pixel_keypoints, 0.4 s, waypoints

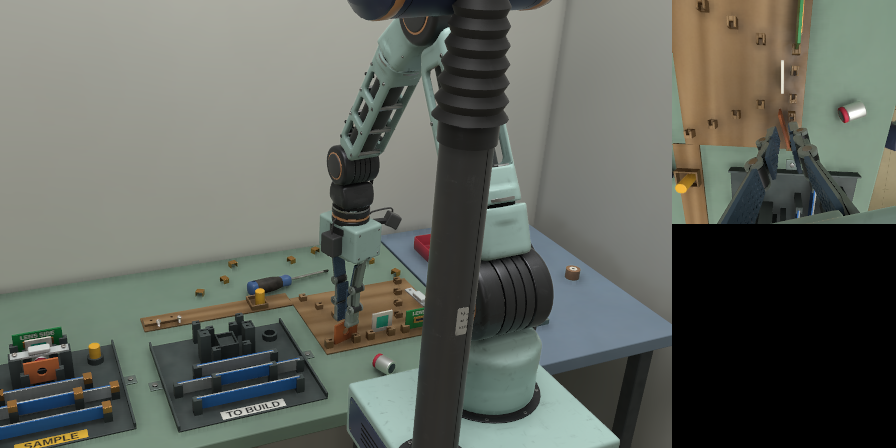R 19 155 1415, -3 90 42, 65 34 -68, 16. Base. Camera 803, 3 -90 -43

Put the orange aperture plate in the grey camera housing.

R512550504503633504516646504 B500500500
